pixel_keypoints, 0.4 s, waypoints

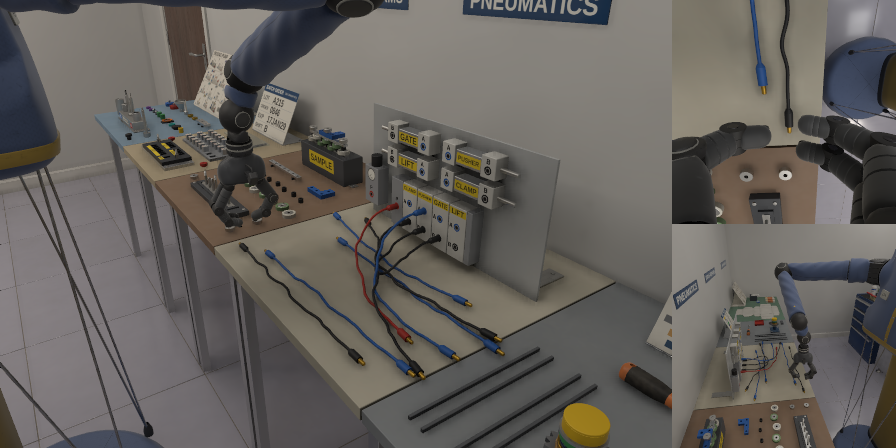R -218 -7 1303, 0 88 48, -90 21 -38, 26, tips 0 -25 159, 15 23 160, -15 24 160. Base. Camera 639, -3 -90 -43

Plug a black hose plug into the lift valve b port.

R405457517418517519399526512t500500500i500500500m500500500 B500500500
